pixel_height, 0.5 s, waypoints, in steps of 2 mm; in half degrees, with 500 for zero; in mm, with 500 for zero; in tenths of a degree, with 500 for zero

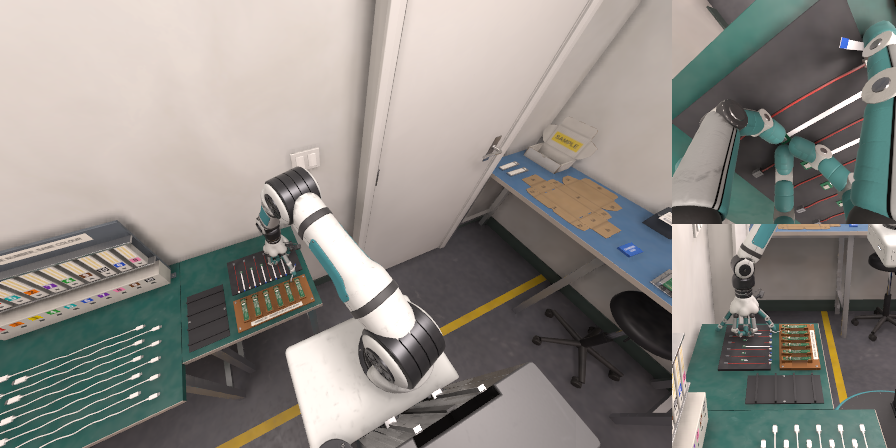R -249 922 553, 0 100 0, -91 0 -42, 9, tips 0 -12 134, 99 -32 140, 7 10 134, -8 11 134, -101 -33 139. Base. Camera 1731, 0 77 63, 100 0 0

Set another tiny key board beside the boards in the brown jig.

R277250437500507501491t500505497i496501502m497496497r503496497l500500500 B500500500
